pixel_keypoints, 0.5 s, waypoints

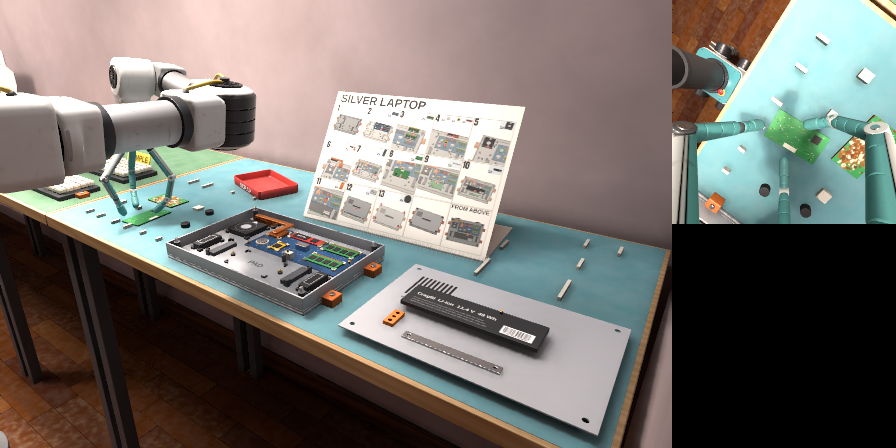R -444 -28 1097, -6 96 29, 50 -22 84, 64, tips 0 -38 189, 33 19 189, -33 19 189. Base. Camera 418, -1 -92 -39

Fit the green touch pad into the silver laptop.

R302413507288498504321486509t500500500i500500500m500500500 B500500500
